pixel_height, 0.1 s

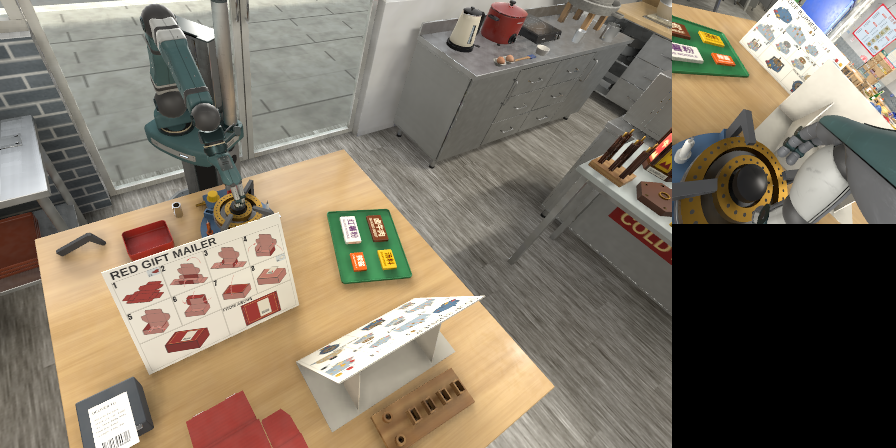R -201 840 788, -1 100 -1, 55 0 -83, 62, tips 15 8 124, 23 85 125, 6 85 125. Base. Camera 1007, 10 76 64, 99 -13 0

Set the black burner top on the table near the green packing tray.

R236194167501500499501i500500500m500500500 B500500500
